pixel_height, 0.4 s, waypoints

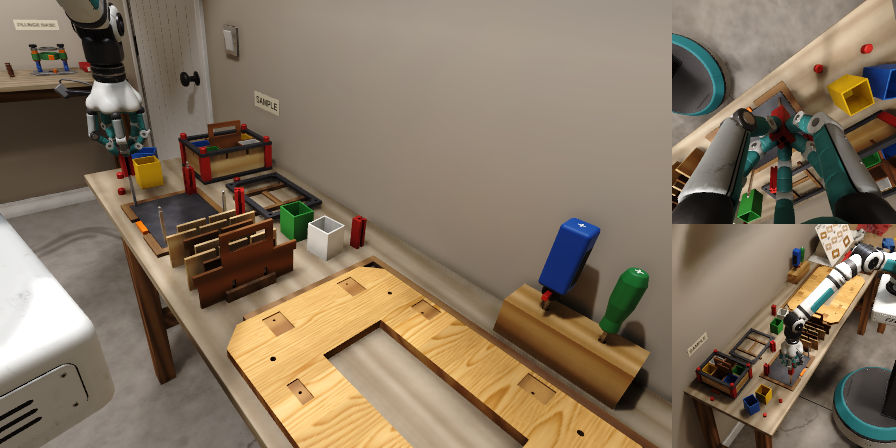R -449 327 839, -3 100 6, 75 -2 66, 15, tips 0 -19 146, 16 -5 145, 7 12 144, -7 12 144, -14 -4 144. Base. Camera 484, 3 51 86, 100 -7 0

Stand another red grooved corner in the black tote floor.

R125151147500500500501t499532475i460511462m498469480r506472481l534502474
